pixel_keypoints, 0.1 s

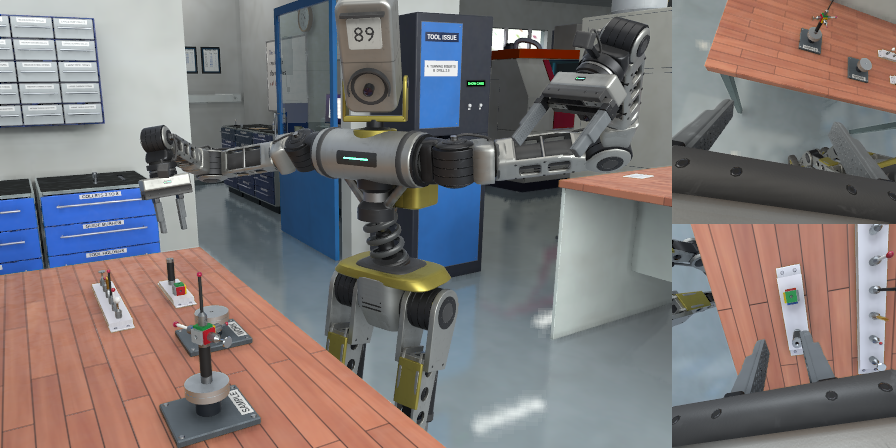R -389 6 1379, 16 98 12, -85 20 -50, 37. L 331 -129 900, -61 79 -9, -46 -26 85, 110. Base. Camera 486, -1 -97 -23

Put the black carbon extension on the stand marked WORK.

R329453512345523520322529521 L753288500 B500500500
